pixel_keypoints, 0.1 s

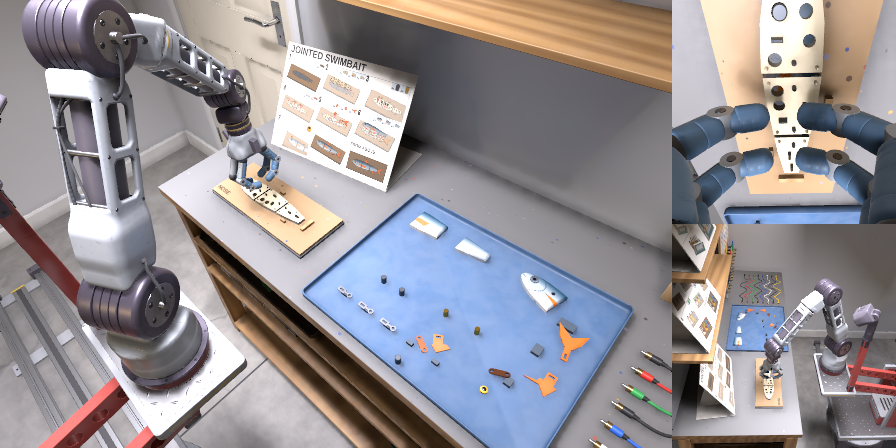R -191 -105 1131, 22 76 61, 70 -56 45, 17, tips 19 -17 130, 18 17 130, -18 16 131, -18 -16 131. Base. Camera 806, -9 -69 -72

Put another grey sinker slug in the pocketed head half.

R426391464433458470447444473t500500500i500500500m500500500r500500500 B500500500
